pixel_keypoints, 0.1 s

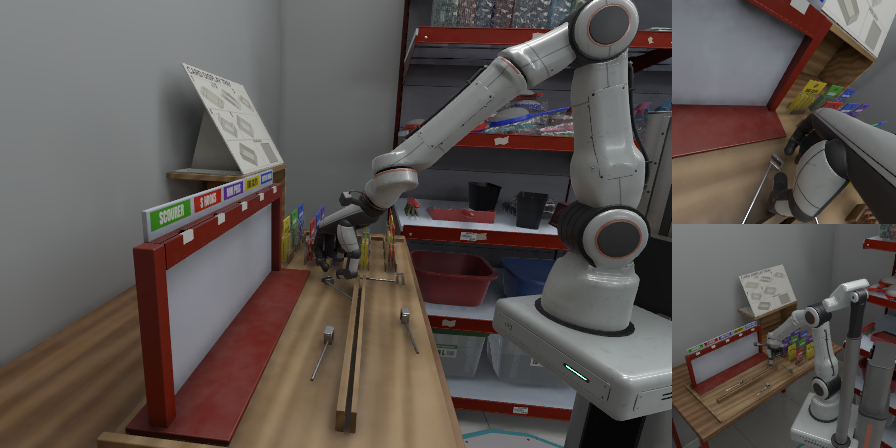R -7 123 878, -10 98 18, -63 -20 75, 19, tips 24 38 155, 24 96 156, 9 61 105, -14 57 94, -30 55 85. Base. Camera 356, 4 -97 -24

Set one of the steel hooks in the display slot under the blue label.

R500509502500586502490577502t500500500i500499500m501500500r500500500l500500500
